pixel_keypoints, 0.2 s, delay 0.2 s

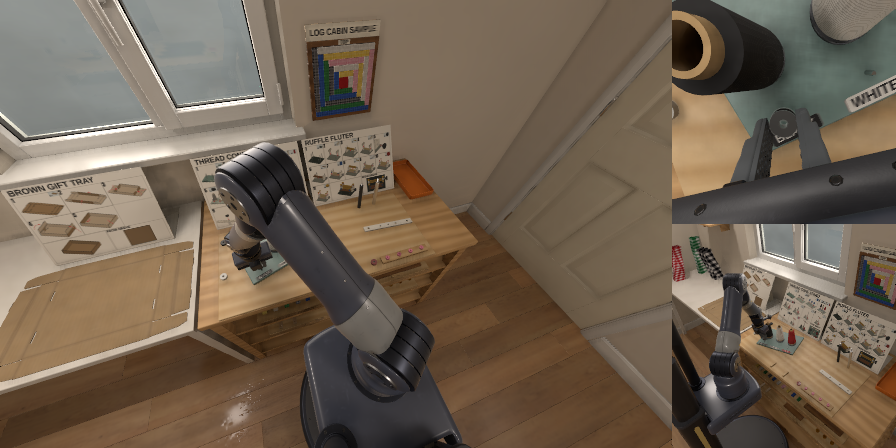R -275 148 801, -9 49 87, 90 -33 28, 24. Base. Camera 1533, 0 -63 -78

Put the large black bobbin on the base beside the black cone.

R415542505419564506428559502 B500500500
